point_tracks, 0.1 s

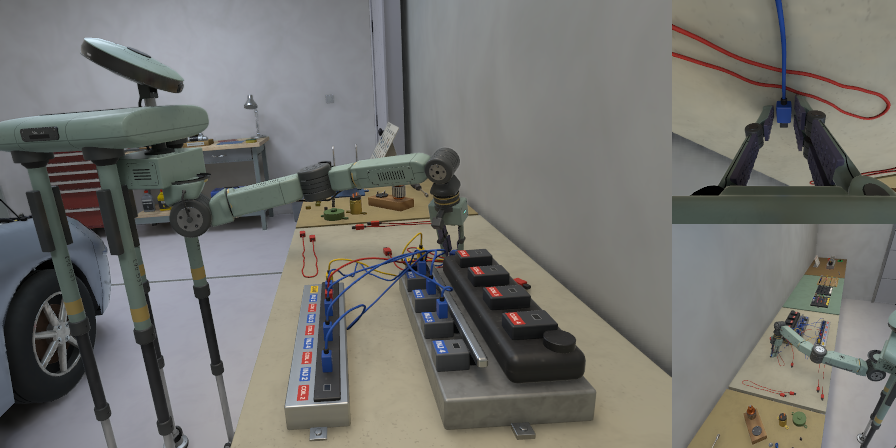R 313 66 1168, 24 84 49, -81 -10 57, 26. Base. Camera 447, -8 -95 -29
0: (447.4, 209.4, 1.110)
1: (460.9, 249.0, 1.155)
2: (444.3, 246.7, 1.182)
base: (0.000, 0.000, 0.000)

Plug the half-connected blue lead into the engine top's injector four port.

0: (445.8, 210.7, 1.103)
1: (459.5, 250.5, 1.149)
2: (442.7, 248.1, 1.175)
